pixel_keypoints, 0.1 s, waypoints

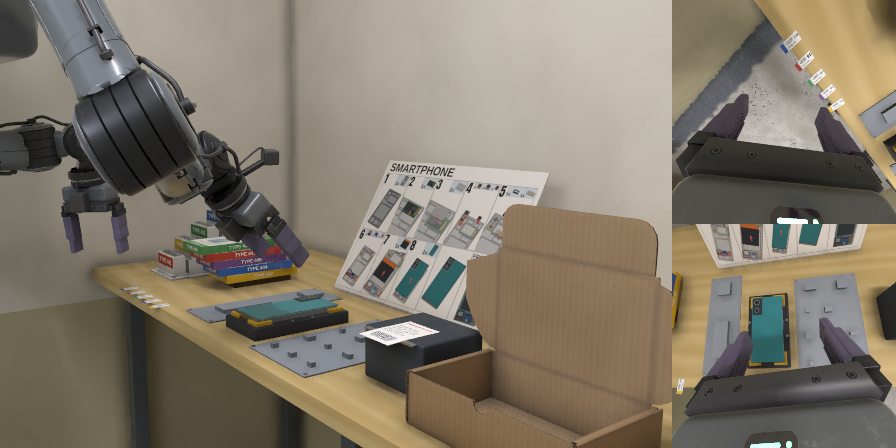R -92 45 1142, 51 66 55, 66 11 -74, 94. L -464 43 1387, 8 97 25, 96 0 -29, 94. Base. Camera 1180, 0 -99 -15

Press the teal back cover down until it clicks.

done
